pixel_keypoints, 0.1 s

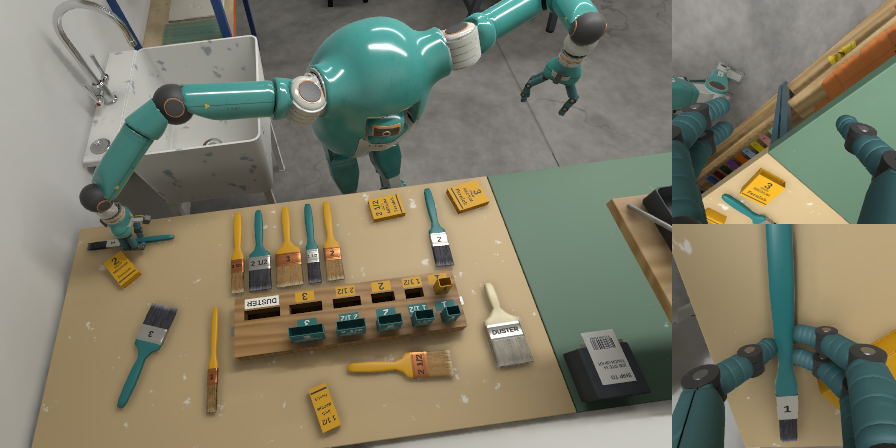R -590 46 1137, -1 47 88, 12 88 -47, 10, tips 0 -13 143, 12 15 145, -12 13 145. L 607 -353 1105, 5 47 88, 80 51 -31, 92, tips 0 55 146, 12 -54 147, -12 -54 147. Base. Camera 1010, -5 -47 -88

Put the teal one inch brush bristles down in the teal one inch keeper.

R283491487304515487303524491t500517492i500484494m500486495 L726268500726331499686306501t500500500i500500500m500500500 B500500500
